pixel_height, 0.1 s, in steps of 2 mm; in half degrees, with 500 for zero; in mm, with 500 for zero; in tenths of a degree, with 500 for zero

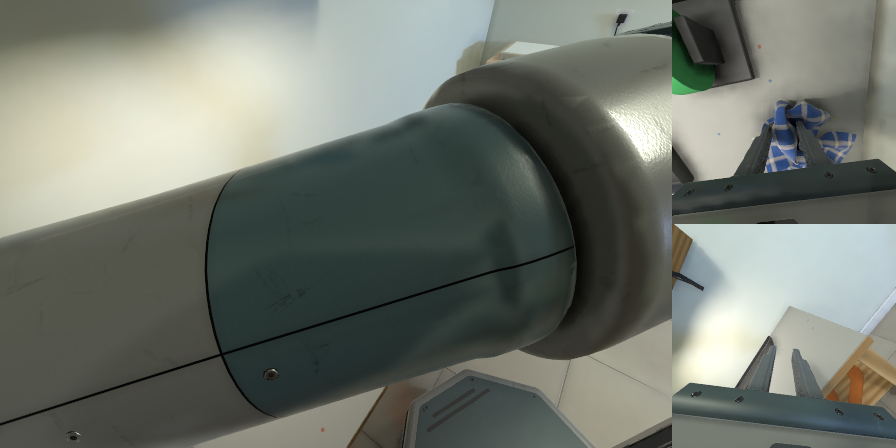R 411 475 671, -76 24 60, 43 88 20, 29. L -465 565 267, -14 99 10, -65 -1 -76, 46. Base. Camera 1378, -3 67 74, 100 5 0

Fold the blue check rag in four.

R509176452500500500500 L098361406500500501490 B500500500
